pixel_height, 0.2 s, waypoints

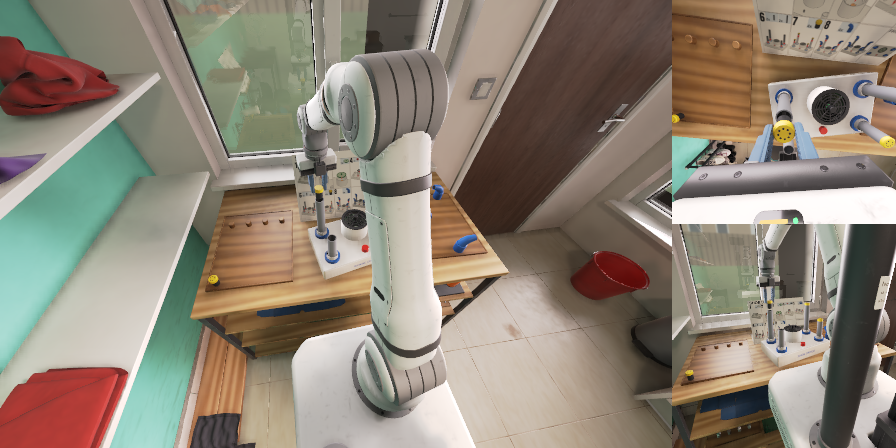R -58 477 579, 0 100 0, 94 0 34, 29. Base. Head -12 49. Camera 790, 0 75 66, 100 0 0

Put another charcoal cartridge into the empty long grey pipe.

R318187308500500500489 B500500500 E504498
